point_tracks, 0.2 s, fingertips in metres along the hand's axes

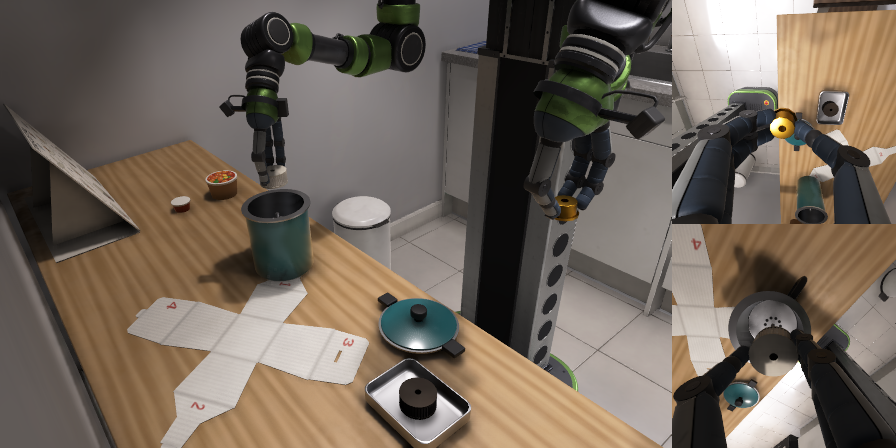R -125 -112 997, 7 86 51, 20 -51 83, 46, tips 0 -45 146, 12 16 157, -12 20 157. L 263 -28 595, 15 82 55, -84 40 -37, 18, tips 0 18 145, 12 -17 146, -12 -17 146. Base. Camera 1440, -7 -86 -51
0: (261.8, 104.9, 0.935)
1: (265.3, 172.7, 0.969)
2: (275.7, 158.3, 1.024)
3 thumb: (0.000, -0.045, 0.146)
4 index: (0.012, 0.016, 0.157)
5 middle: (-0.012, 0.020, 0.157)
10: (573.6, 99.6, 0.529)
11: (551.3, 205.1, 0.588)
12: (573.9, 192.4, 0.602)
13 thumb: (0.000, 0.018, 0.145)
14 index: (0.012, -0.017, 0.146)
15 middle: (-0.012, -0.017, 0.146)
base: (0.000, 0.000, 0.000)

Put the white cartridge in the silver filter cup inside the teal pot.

0: (263.5, 121.0, 0.938)
1: (268.0, 186.4, 0.977)
2: (276.0, 174.8, 1.020)
3 thumb: (0.000, -0.040, 0.146)
4 index: (0.013, 0.010, 0.156)
5 middle: (-0.013, 0.015, 0.156)
10: (573.8, 99.1, 0.529)
11: (556.0, 202.1, 0.591)
12: (569.6, 194.4, 0.599)
13 thumb: (0.000, 0.007, 0.141)
14 index: (0.012, -0.009, 0.144)
15 middle: (-0.012, -0.008, 0.143)
